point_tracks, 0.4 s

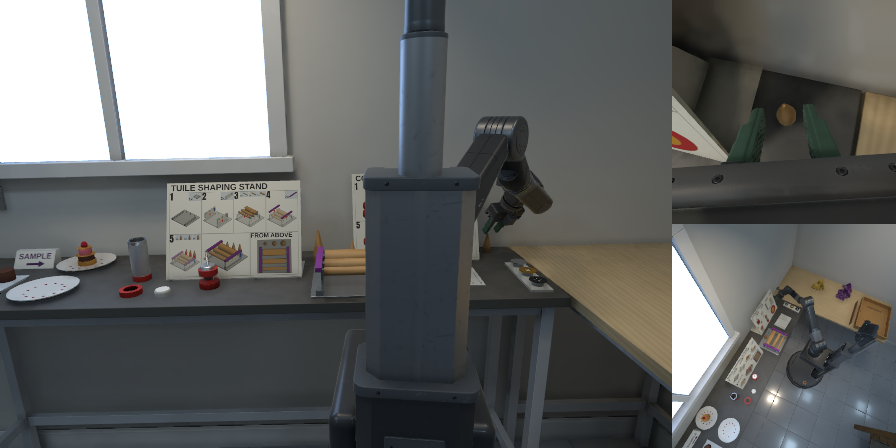R 535 18 1468, -17 61 77, 95 -10 29, 36. Base. Camera 496, -2 -97 -26
0: (507.5, 205.6, 1.375)
1: (483.7, 229.0, 1.459)
2: (497.3, 227.4, 1.476)
base: (0.000, 0.000, 0.000)

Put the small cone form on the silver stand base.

0: (504.6, 213.2, 1.393)
1: (481.4, 236.0, 1.477)
2: (494.7, 234.2, 1.493)
